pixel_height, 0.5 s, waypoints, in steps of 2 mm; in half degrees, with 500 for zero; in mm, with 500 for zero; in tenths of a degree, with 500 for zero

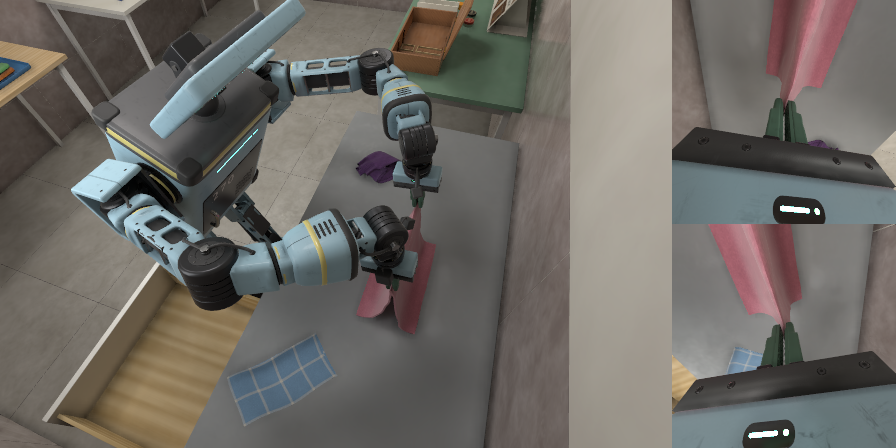R 100 762 358, 16 99 -6, 92 -17 -36, 5. L 189 766 597, 15 99 -5, -92 16 35, 5. Base. Camera 1792, -3 82 57, 100 4 0

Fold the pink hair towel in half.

R414279544496498492499 L436192542496498492499 B500500500
